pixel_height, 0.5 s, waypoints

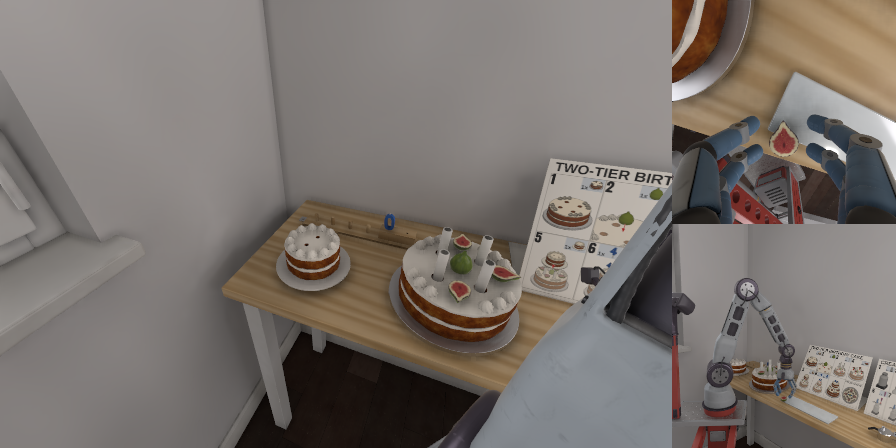R 418 461 267, 1 100 0, 100 -1 2, 52, tips 18 -34 147, 18 34 146, -18 34 146, -18 -34 146. Base. Head -26 34. Camera 507, 0 57 82, 100 0 0

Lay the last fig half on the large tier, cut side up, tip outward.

R582365031500500500476t500513500i500488500m500488500r500512500
